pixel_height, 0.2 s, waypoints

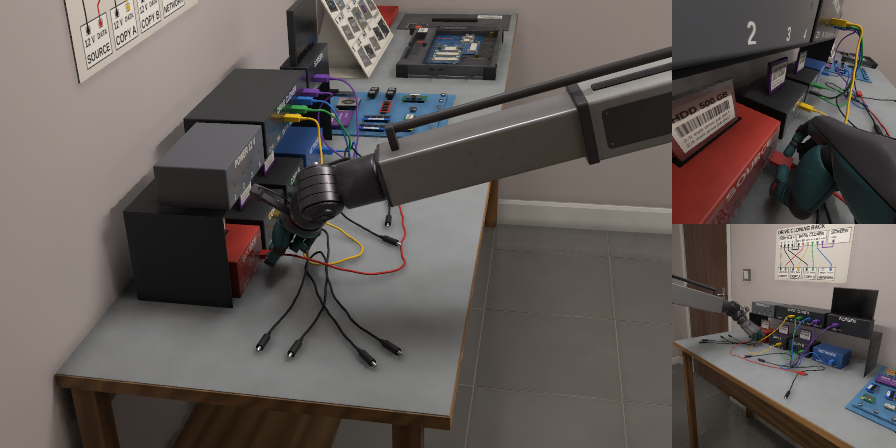R -145 753 1340, -47 88 0, 10 5 99, 0, tips 18 36 104, 19 62 104, 7 32 69, -8 28 64, -17 31 56. Base. Camera 777, -2 46 89, 100 4 0

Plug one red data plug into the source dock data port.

R268260024497500501501t502519487i503482488m500500500r500500499l501500500
